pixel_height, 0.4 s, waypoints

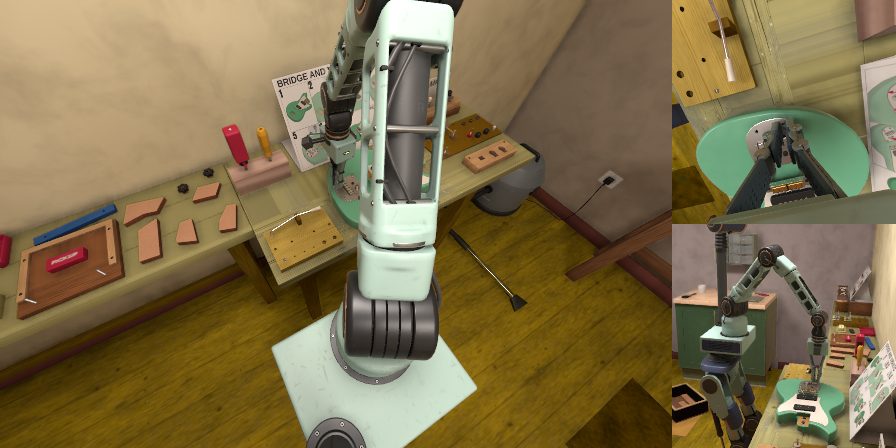R 3 615 567, 0 100 0, -48 0 88, 7. Base. Camera 670, 0 83 55, 100 0 0

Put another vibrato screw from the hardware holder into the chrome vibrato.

R336180054500500500515
